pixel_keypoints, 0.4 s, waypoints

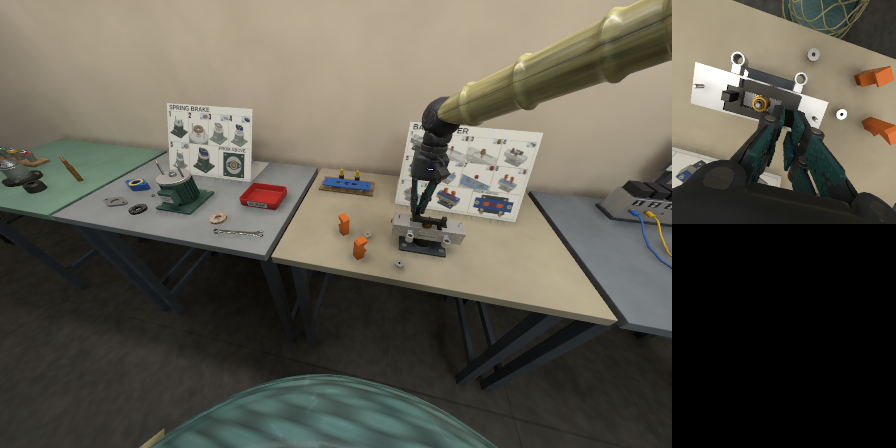R 239 -58 652, -2 81 59, -97 -15 17, 11. Base. Camera 531, 0 -74 -67

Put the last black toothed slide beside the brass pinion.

R589418520583476521576475518 B500500500
